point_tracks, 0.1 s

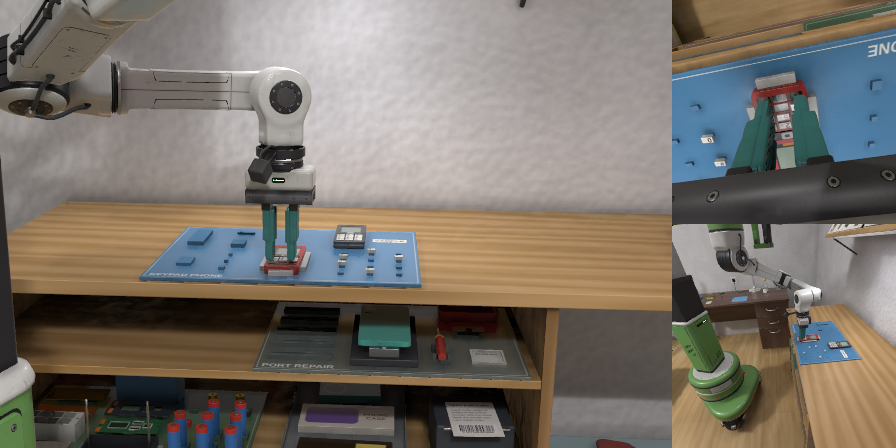R -80 38 1244, -1 97 23, -100 -3 7, 20. Base. Camera 366, 1 -97 -23
0: (279.8, 167.4, 1.216)
1: (293.7, 249.5, 1.243)
2: (266.5, 248.7, 1.245)
base: (0.000, 0.000, 0.000)

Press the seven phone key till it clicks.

0: (280.3, 173.3, 1.217)
1: (294.2, 255.2, 1.244)
2: (266.9, 254.3, 1.247)
